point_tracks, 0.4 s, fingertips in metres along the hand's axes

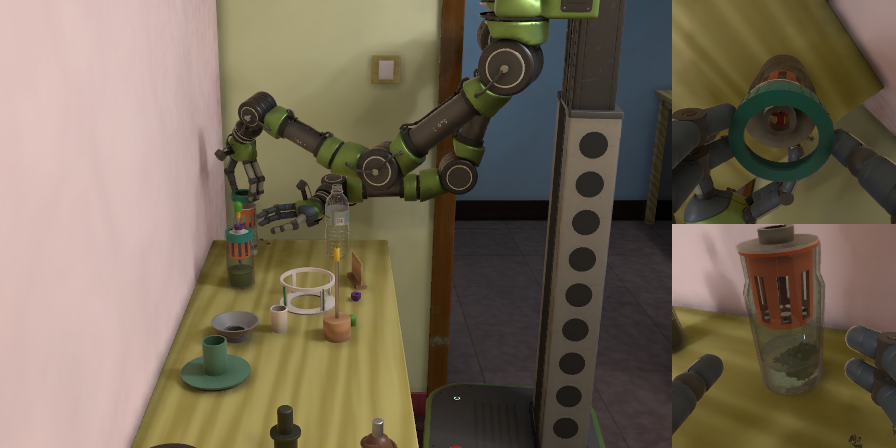R -175 1 2240, -89 33 -31, -41 -30 86, 79, tips 0 -49 145, 12 47 146, -12 48 146. L -237 -82 2188, 1 94 33, -70 -23 68, 56, tips 0 36 145, 12 -37 147, -12 -37 146. Camera 823, 0 -94 -33
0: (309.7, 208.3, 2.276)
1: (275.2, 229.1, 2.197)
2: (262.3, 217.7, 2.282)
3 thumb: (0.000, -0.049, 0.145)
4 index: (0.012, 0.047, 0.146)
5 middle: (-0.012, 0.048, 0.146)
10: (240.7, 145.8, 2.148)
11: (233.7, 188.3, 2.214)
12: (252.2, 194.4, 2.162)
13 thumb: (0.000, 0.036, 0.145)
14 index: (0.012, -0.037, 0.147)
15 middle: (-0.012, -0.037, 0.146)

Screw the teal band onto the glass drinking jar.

0: (307.8, 208.8, 2.274)
1: (273.2, 229.6, 2.195)
2: (260.3, 218.1, 2.281)
4 index: (0.012, 0.048, 0.146)
10: (249.6, 147.2, 2.155)
11: (237.9, 189.7, 2.209)
12: (252.8, 195.9, 2.168)
13 thumb: (0.000, 0.015, 0.140)
14 index: (0.012, -0.017, 0.143)
15 middle: (-0.012, -0.017, 0.142)
